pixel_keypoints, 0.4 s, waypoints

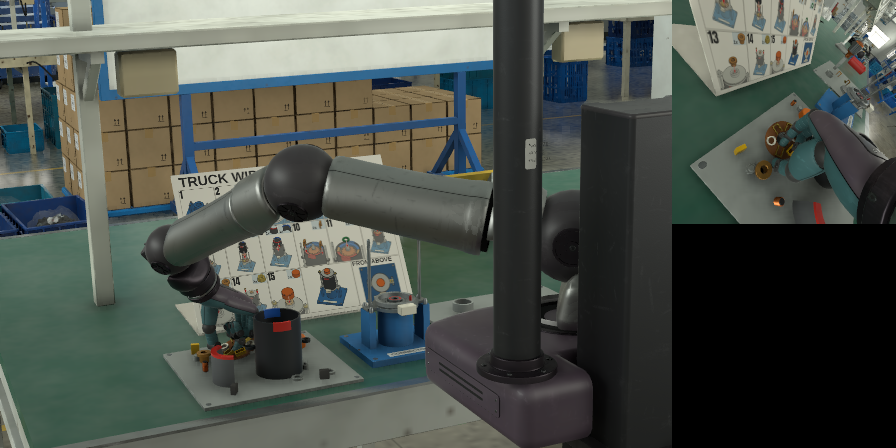R -180 207 1861, -1 95 32, 75 -21 63, 11, tips 15 28 125, 15 65 126, 6 43 74, -10 40 66, -21 39 60. Base. Camera 662, -3 -97 -24

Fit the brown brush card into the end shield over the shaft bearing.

R390584500387686502396681498t500508500i500493500m500500500r500500500l500500500 B500500500
